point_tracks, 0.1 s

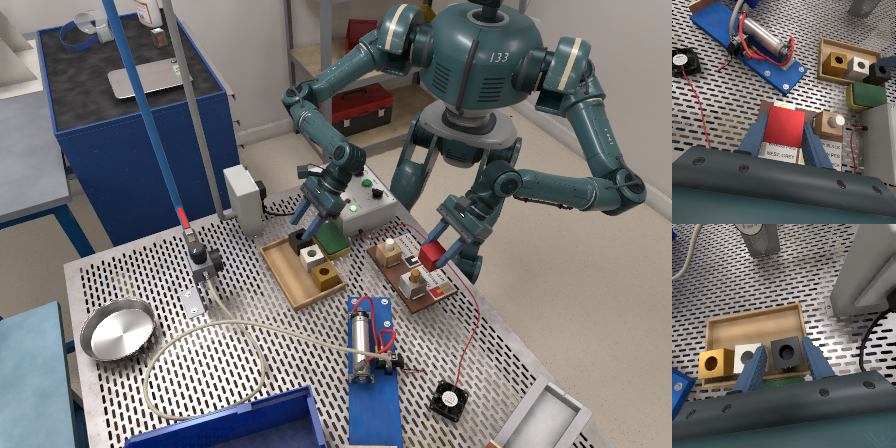R -84 9 1109, -55 77 33, -53 -63 57, 50. L 214 63 995, -57 74 36, -46 -65 61, 44. Base. Camera 892, 1 -68 -73
0: (327.3, 187.4, 1.069)
1: (307.5, 236.1, 1.089)
2: (293.4, 217.9, 1.129)
10: (470.9, 210.8, 0.952)
11: (425.1, 242.3, 1.015)
12: (442.5, 262.5, 0.976)
base: (0.000, 0.000, 0.000)

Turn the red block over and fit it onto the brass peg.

0: (327.2, 193.4, 1.085)
1: (308.9, 242.7, 1.102)
2: (292.9, 222.1, 1.147)
10: (461.9, 214.0, 0.945)
11: (417.4, 247.1, 1.004)
12: (432.1, 264.4, 0.972)
